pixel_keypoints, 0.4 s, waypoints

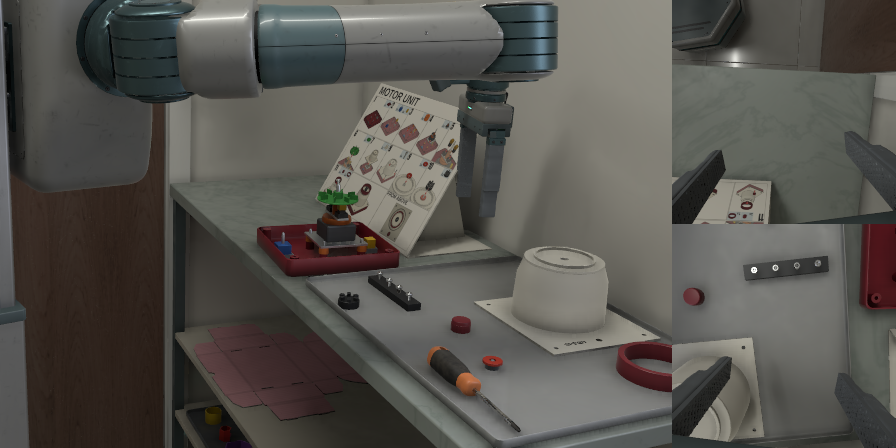R 230 -41 1549, -6 96 29, -18 -29 94, 111. L -204 -301 1989, -5 96 28, -59 -26 76, 128. Base. Camera 554, 5 -96 -28

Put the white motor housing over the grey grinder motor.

R737399441755529443703495442 L405202500386281500422295500 B500500500
